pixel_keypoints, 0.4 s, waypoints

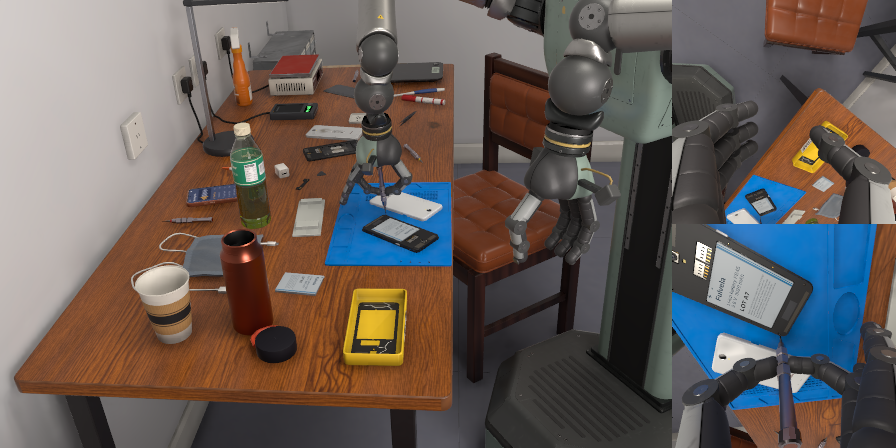R 99 -62 1526, 11 80 59, -97 -4 25, 5, tips 0 -13 129, 23 81 144, 0 10 131, -23 81 144. L 289 34 1012, -8 90 42, -91 10 -40, 52, tips 0 36 145, 23 -34 146, 0 -34 146, -23 -34 146. Base. Camera 770, -8 -87 -49

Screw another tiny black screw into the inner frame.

R541381499549455499541454498t500522483i500501500m500467467r500501500 L722416500684539501723530499t500500500i500500500m500500500r500500500 B500500500
